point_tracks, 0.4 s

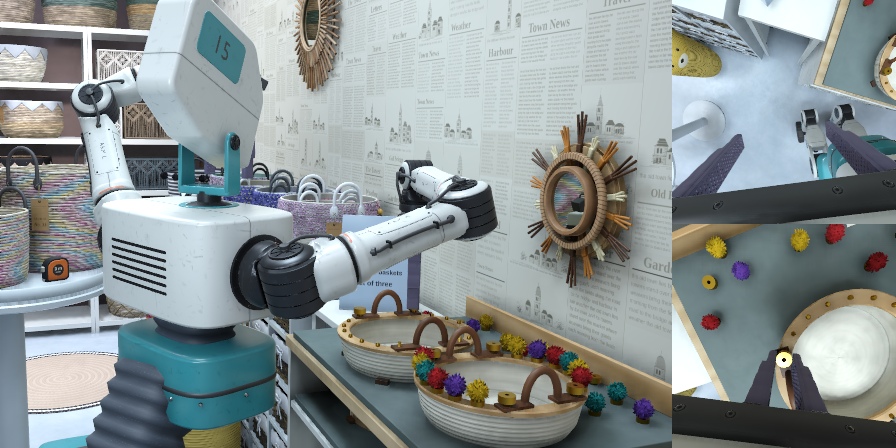R 158 158 1500, -2 99 14, -13 14 -98, 24. L -240 -118 1624, -2 99 14, 70 11 -70, 128. Base. Camera 1274, 2 -99 -14
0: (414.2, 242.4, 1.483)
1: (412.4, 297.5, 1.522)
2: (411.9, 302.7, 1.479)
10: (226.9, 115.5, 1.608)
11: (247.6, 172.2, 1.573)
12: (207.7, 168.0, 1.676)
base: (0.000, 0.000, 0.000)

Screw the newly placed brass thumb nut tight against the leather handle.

0: (414.1, 242.4, 1.483)
1: (414.3, 299.0, 1.509)
2: (410.0, 301.1, 1.492)
10: (226.9, 115.5, 1.608)
11: (247.7, 172.2, 1.573)
12: (207.7, 168.1, 1.677)
